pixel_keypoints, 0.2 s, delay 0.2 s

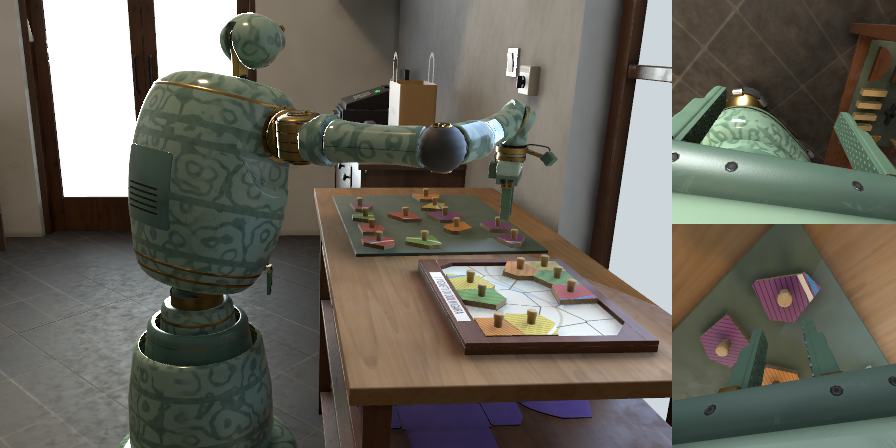R 388 -28 1434, -2 96 28, -35 25 -90, 36. L -270 206 1976, -2 96 27, 100 4 -8, 110. Base. Camera 1243, 2 -96 -28

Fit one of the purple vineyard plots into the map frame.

R666402555661471554664480554 L413542500 B500500500
